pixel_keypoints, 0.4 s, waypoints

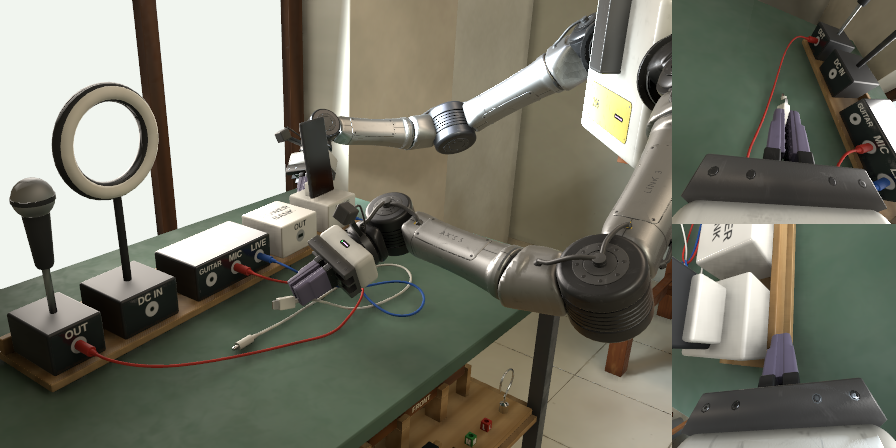R -65 -57 1420, -18 88 -44, -86 8 50, 0. L -50 94 966, -79 54 -28, -57 -49 66, 4. Base. Camera 529, 0 -93 -38

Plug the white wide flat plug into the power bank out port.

R479388500 L551515560482558570485563569 B500500500
